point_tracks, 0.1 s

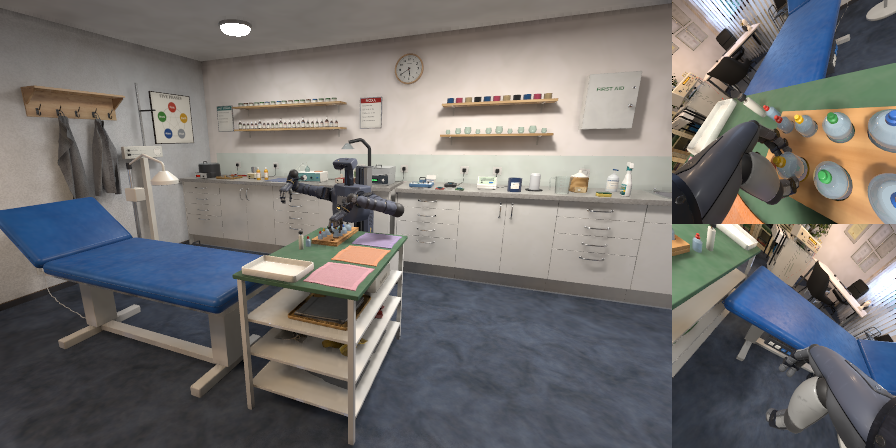R -370 -174 2618, 1 97 24, -55 21 -81, 57, tips 15 11 124, 24 83 125, 6 83 125, -10 40 66, -21 39 60. L -1 45 2136, 1 97 24, 94 -9 32, 31, tips 15 -22 124, 24 -68 126, 7 -67 125, -10 -43 56, -22 -42 51. Base. Camera 625, -1 -97 -24
0: (285.5, 184.3, 2.589)
1: (289.5, 199.3, 2.649)
2: (282.8, 200.9, 2.587)
3: (0.015, 0.011, 0.124)
4: (0.024, 0.083, 0.125)
5: (0.006, 0.083, 0.125)
6: (-0.010, 0.040, 0.066)
7: (-0.021, 0.039, 0.060)
10: (334.6, 211.3, 2.107)
11: (338.7, 229.9, 2.144)
12: (330.9, 230.7, 2.128)
13: (0.015, -0.022, 0.124)
14: (0.024, -0.068, 0.126)
15: (0.007, -0.067, 0.125)
16: (-0.010, -0.043, 0.056)
17: (-0.022, -0.042, 0.051)
base: (0.000, 0.000, 0.000)

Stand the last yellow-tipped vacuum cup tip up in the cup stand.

10: (334.3, 212.5, 2.108)
11: (337.2, 231.2, 2.142)
12: (331.7, 231.8, 2.131)
13: (0.016, -0.036, 0.121)
14: (0.023, -0.060, 0.124)
15: (0.006, -0.062, 0.123)
17: (-0.021, -0.042, 0.051)
